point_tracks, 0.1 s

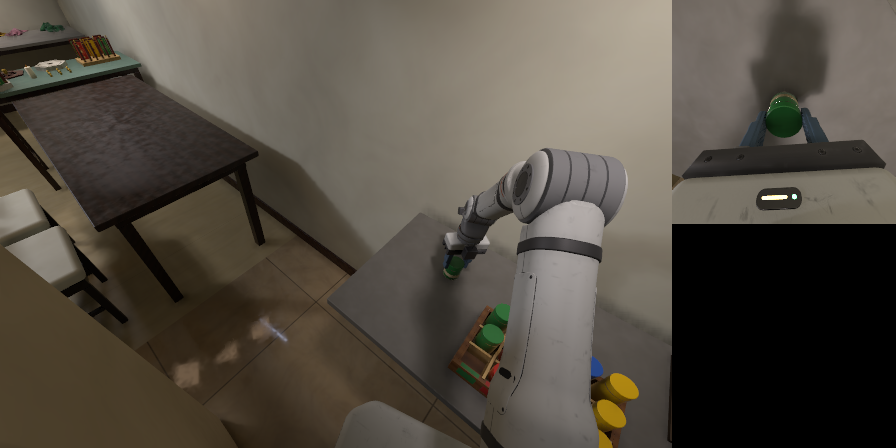R 371 123 892, 0 71 71, 100 -2 2, 48. Base. Camera 773, 0 -71 -71
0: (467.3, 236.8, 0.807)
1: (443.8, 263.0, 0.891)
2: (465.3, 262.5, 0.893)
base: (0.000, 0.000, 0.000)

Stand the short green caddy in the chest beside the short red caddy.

0: (467.8, 236.3, 0.804)
1: (445.4, 262.6, 0.888)
2: (464.5, 262.1, 0.890)
